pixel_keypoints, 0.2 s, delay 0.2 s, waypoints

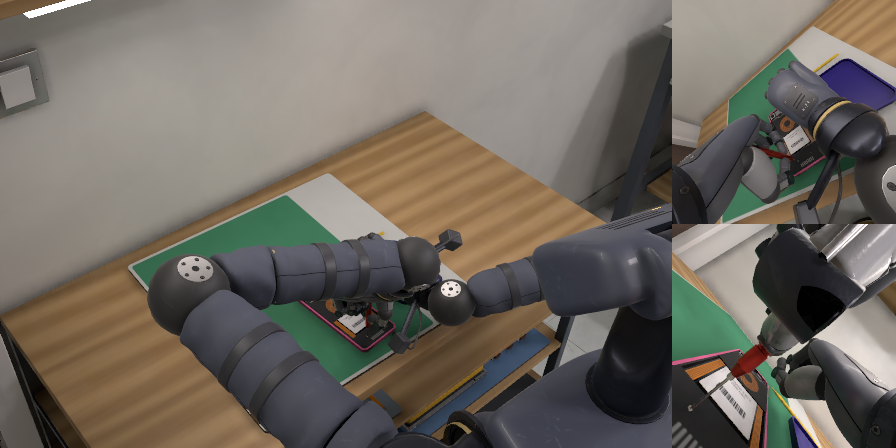R 3 75 1368, -52 8 85, -63 -71 -32, 0, tips 35 65 102, 20 42 63, 5 40 64, -10 38 59, -22 37 55. L 47 152 1259, 1 78 62, 67 45 -58, 0, tips 17 -34 106, 20 -54 108, 6 -45 62, -10 -43 56, -22 -42 51. Base. Camera 1796, 2 -75 -66

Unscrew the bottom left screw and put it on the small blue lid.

R540560500505570500497558500t500500500i500500501m500500500r500500500l500500501 L529560500535648502523641499t500495497i501507496m500500500r500501501l500500501 B500500499
